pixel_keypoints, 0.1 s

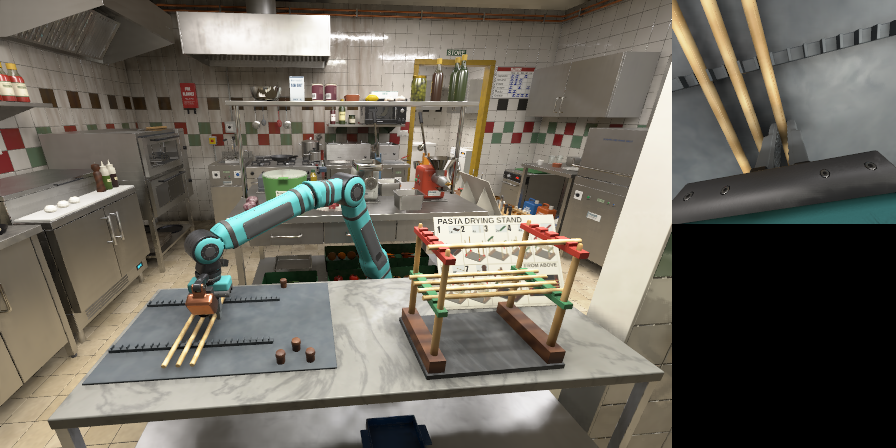R -363 273 912, 0 94 34, 100 -3 8, 11. Base. Camera 589, 0 -94 -34

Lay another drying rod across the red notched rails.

R374576495375629496383628495 B500500500
